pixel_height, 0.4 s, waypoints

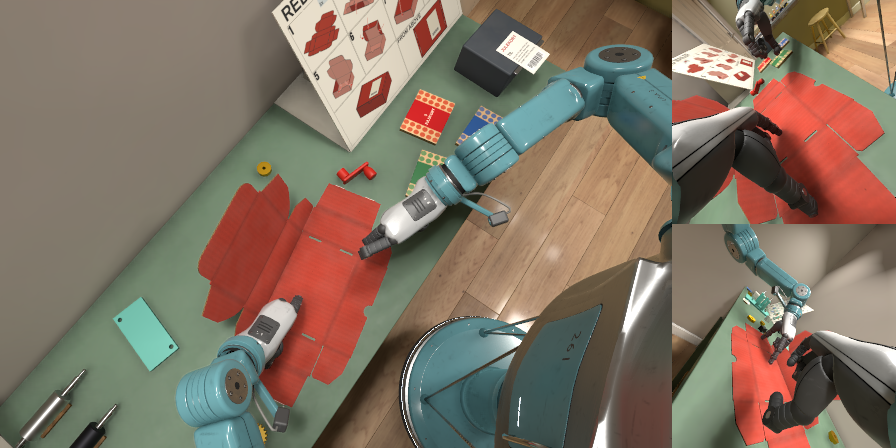R 71 698 191, -37 91 -19, -76 -42 -50, 29, tips 16 16 107, 16 78 107, 6 44 74. L -90 759 65, -1 100 1, -42 1 -91, 72, tips 15 13 123, 16 -104 124, 6 -44 74. Base. Camera 770, 0 95 32, 100 0 0

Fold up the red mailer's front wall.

R375263065500544482500t500500500i500500500m500499500 L283331000498501500485t498487503i503513503m500500500
